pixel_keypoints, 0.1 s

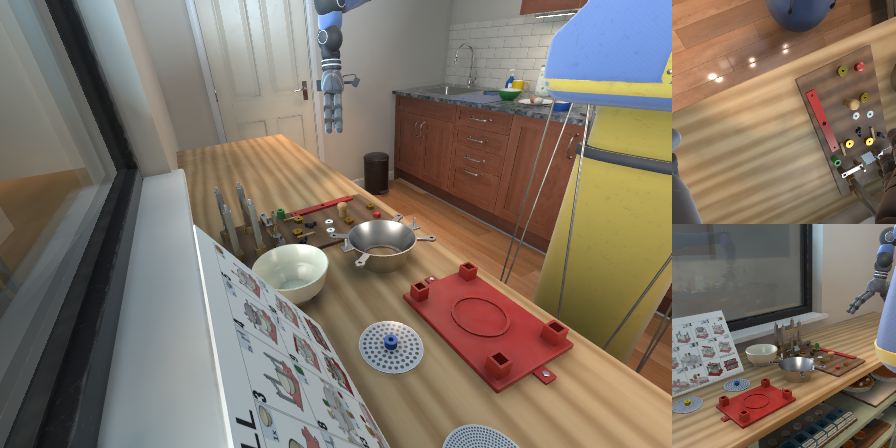R -2 -303 1036, 6 94 33, -3 33 -94, 152, tips 0 -119 157, 15 119 161, -15 119 161. Base. Camera 455, -6 -87 -49

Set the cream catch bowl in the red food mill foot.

R496306495499364495499368493t500500500i500500500m500500500 B500500500
